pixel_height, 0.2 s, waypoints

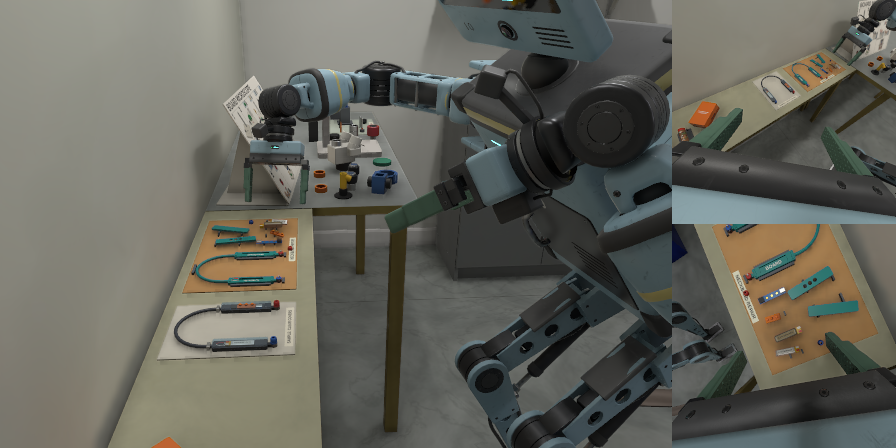R -135 439 1125, -5 91 -40, -99 0 13, 110. L 102 235 565, -64 59 50, 66 10 74, 110. Base. Camera 504, 0 41 91, 100 1 0

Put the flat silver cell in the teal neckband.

R274197065500501500500 B500500500
